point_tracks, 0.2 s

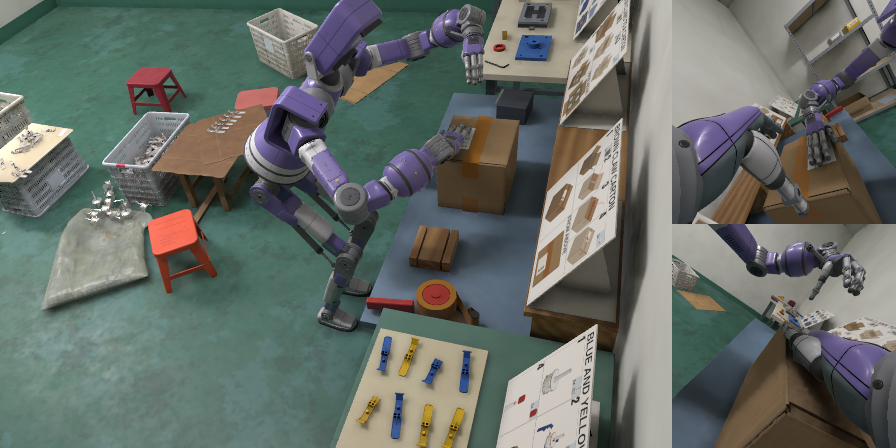R 368 -214 1901, 29 45 84, 36 -87 35, 31, tips 55 104 74, 27 144 96, 5 155 100, -18 146 97. L 426 -456 1900, 8 96 26, 16 -26 95, 96, tips 15 12 123, 21 -106 124, 4 -106 125, -12 -107 122. Base. Camera 1326, -14 -73 -67
0: (445.9, 133.8, 1.800)
1: (448.5, 162.3, 1.892)
2: (453.1, 149.1, 1.910)
3: (0.055, 0.104, 0.074)
4: (0.027, 0.144, 0.096)
5: (0.005, 0.155, 0.100)
6: (-0.018, 0.146, 0.097)
10: (468.3, 39.9, 1.870)
11: (468.1, 78.7, 1.955)
12: (470.1, 80.0, 1.845)
13: (0.015, 0.012, 0.123)
14: (0.021, -0.106, 0.124)
15: (0.004, -0.106, 0.125)
16: (-0.012, -0.107, 0.122)
base: (0.000, 0.000, 0.000)

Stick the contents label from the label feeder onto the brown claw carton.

0: (446.1, 137.3, 1.809)
1: (448.6, 165.5, 1.901)
2: (453.1, 152.7, 1.918)
3: (0.055, 0.104, 0.075)
4: (0.027, 0.144, 0.097)
5: (0.004, 0.153, 0.102)
6: (-0.017, 0.144, 0.098)
10: (468.4, 40.0, 1.870)
11: (468.3, 78.7, 1.956)
12: (470.3, 80.0, 1.845)
14: (0.021, -0.106, 0.125)
